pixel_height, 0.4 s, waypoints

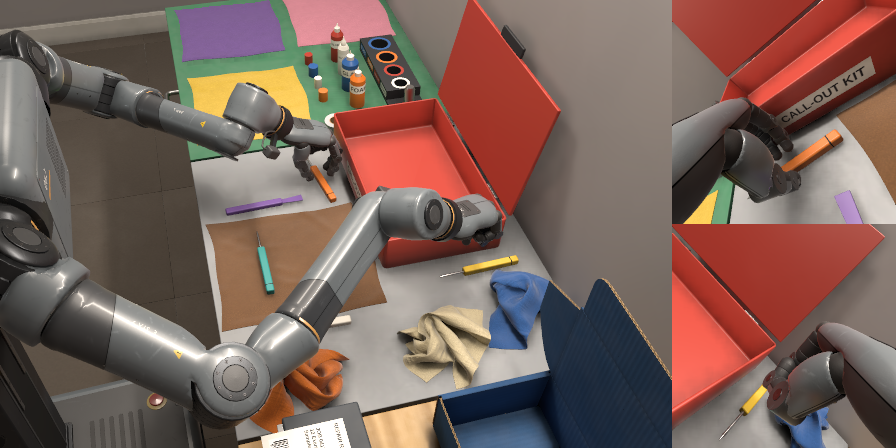R 231 874 809, 22 96 14, 80 -26 54, 0, tips 35 49 87, 23 41 121, 6 44 80, -13 40 70. L -27 945 1059, 10 99 4, -92 11 -39, 24, tips 17 -26 124, 25 -67 124, 6 -67 124, -13 -40 67. Base. Camera 971, 0 72 69, 100 -1 0

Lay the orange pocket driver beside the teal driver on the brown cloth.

R470239097t491495495i501507502m500500495r500500497 L318171024500500500501t500500500i500500500m500500500r500500500 B500500500
